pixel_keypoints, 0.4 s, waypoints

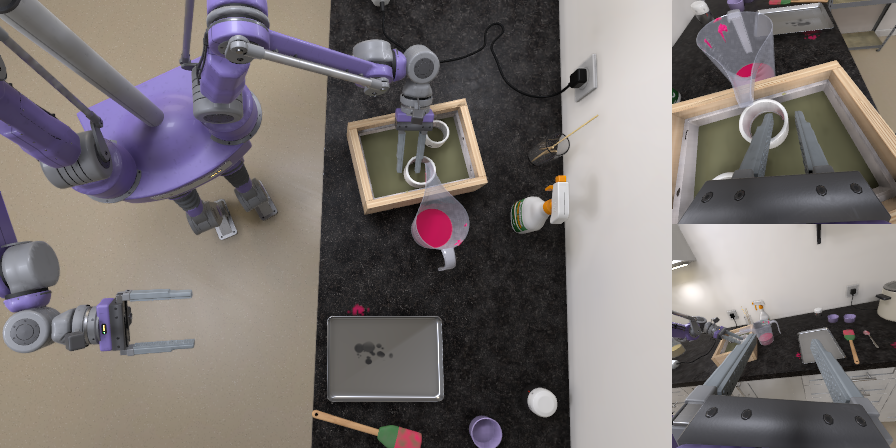R -262 167 798, 98 -2 20, -1 98 18, 80. L 173 -135 1087, -2 85 53, -100 -1 -1, 32. Camera 1147, 1 -13 -99

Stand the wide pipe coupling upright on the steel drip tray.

R277647500 L575351508559422508581422508
